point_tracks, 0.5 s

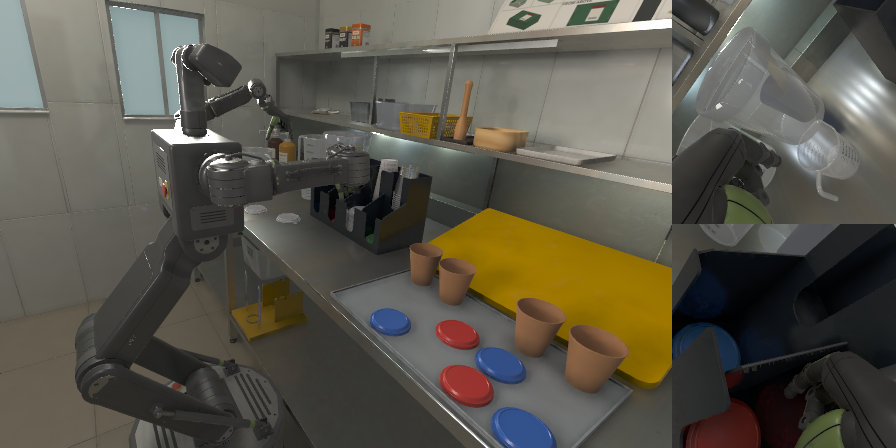R 35 -92 1382, 11 94 32, 23 -34 91, 53, tips 15 0 125, 15 91 126, 6 44 73, -10 40 65, -21 39 59. L -243 -382 1557, -13 86 49, -88 13 -46, 69, tips 15 12 123, 15 -101 125, 6 -43 74, -9 -41 66, -21 -39 59. Base. Camera 512, 6 -93 -36
0: (341.0, 168.8, 1.343)
1: (342.1, 201.9, 1.348)
2: (346.0, 196.8, 1.415)
3: (0.015, 0.000, 0.125)
4: (0.015, 0.091, 0.126)
5: (0.006, 0.044, 0.073)
6: (-0.010, 0.040, 0.065)
7: (-0.021, 0.039, 0.059)
10: (281.1, 108.1, 1.497)
11: (269.8, 136.2, 1.536)
12: (289.0, 135.8, 1.577)
13: (0.015, 0.012, 0.123)
14: (0.015, -0.101, 0.125)
15: (0.006, -0.043, 0.074)
16: (-0.009, -0.041, 0.066)
17: (-0.021, -0.039, 0.059)
base: (0.000, 0.000, 0.000)

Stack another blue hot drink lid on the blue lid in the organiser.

0: (340.3, 145.8, 1.272)
1: (340.5, 180.9, 1.276)
2: (346.6, 176.6, 1.343)
3: (0.015, -0.001, 0.124)
4: (0.015, 0.095, 0.126)
5: (0.006, 0.044, 0.075)
6: (-0.010, 0.040, 0.067)
7: (-0.021, 0.039, 0.060)
10: (281.1, 108.2, 1.497)
11: (269.8, 136.3, 1.536)
12: (289.1, 135.9, 1.577)
13: (0.015, 0.012, 0.124)
14: (0.015, -0.105, 0.124)
15: (0.006, -0.044, 0.074)
16: (-0.009, -0.040, 0.065)
